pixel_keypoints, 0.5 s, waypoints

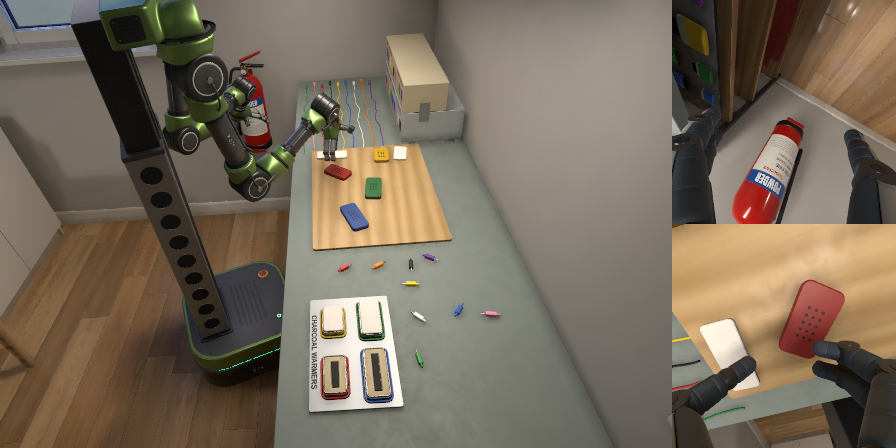R -10 -256 1619, 5 75 66, -18 66 -73, 54, tips 0 -36 133, 12 35 134, -12 35 134. L -376 -427 1933, 22 35 91, -87 49 3, 126, tips 0 75 145, 12 -74 147, -12 -74 147. Base. Camera 1813, -6 -74 -67

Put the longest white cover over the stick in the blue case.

R491341546494374546493391542t500501500i500500500m500500500 L403332500 B500500500
